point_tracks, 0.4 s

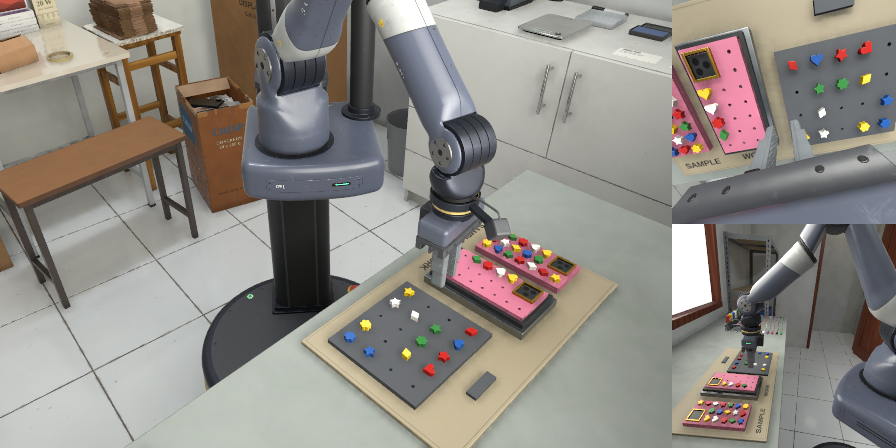R 167 76 877, 1 81 59, -65 45 -61, 21. Base. Camera 1470, -1 -81 -59
0: (451.9, 208.3, 0.806)
1: (450.0, 265.4, 0.890)
2: (435.8, 279.0, 0.864)
base: (0.000, 0.000, 0.000)

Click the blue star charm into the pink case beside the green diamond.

0: (410.6, 235.6, 0.756)
1: (411.9, 293.4, 0.840)
2: (397.1, 309.4, 0.813)
